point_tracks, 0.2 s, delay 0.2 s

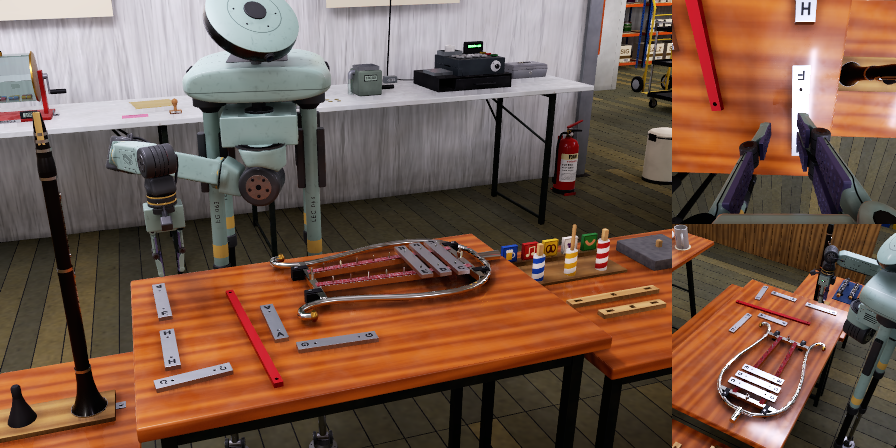R -378 93 1542, 3 93 35, -95 14 -28, 33. Base. Camera 719, -2 -94 -35
0: (163.1, 214.4, 1.499)
1: (181.3, 261.8, 1.549)
2: (157.9, 265.5, 1.535)
base: (0.000, 0.000, 0.000)

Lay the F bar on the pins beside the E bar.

0: (151.8, 225.8, 1.507)
1: (169.8, 272.8, 1.556)
2: (146.4, 276.4, 1.541)
